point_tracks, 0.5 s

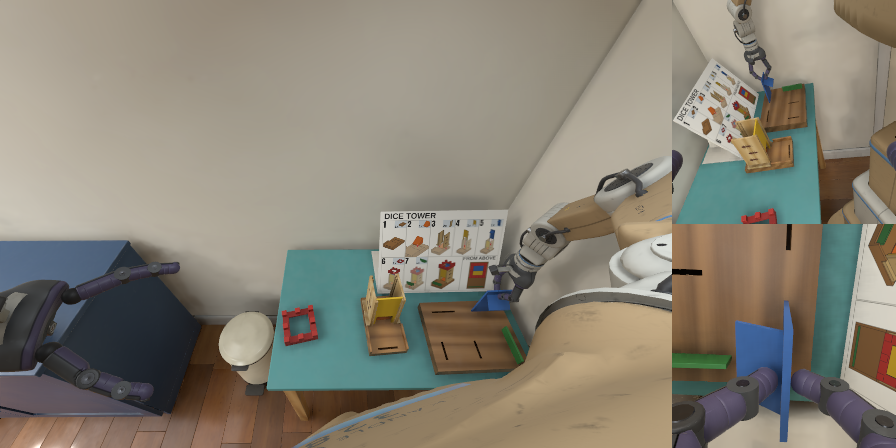R 482 199 786, 0 68 73, -4 -73 68, 7, tips 0 -12 146, 0 12 147. L -228 124 336, 88 16 44, 10 85 -51, 126, tips 0 75 146, 0 -74 147. Base. Camera 867, 0 -69 -72
0: (519.7, 268.0, 0.698)
1: (501.1, 295.0, 0.776)
2: (496.8, 286.5, 0.795)
3: (0.000, -0.012, 0.146)
4: (0.000, 0.012, 0.147)
10: (20.6, 321.8, 0.284)
11: (137.5, 390.1, 0.298)
12: (167.2, 267.5, 0.374)
13: (0.000, 0.075, 0.146)
14: (0.000, -0.074, 0.147)
base: (0.000, 0.000, 0.000)

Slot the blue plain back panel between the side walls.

0: (519.7, 268.0, 0.698)
1: (500.5, 293.9, 0.779)
2: (497.4, 287.7, 0.792)
3: (0.000, 0.002, 0.141)
4: (0.000, -0.009, 0.138)
10: (20.5, 321.9, 0.284)
11: (137.5, 390.2, 0.298)
12: (167.0, 267.5, 0.373)
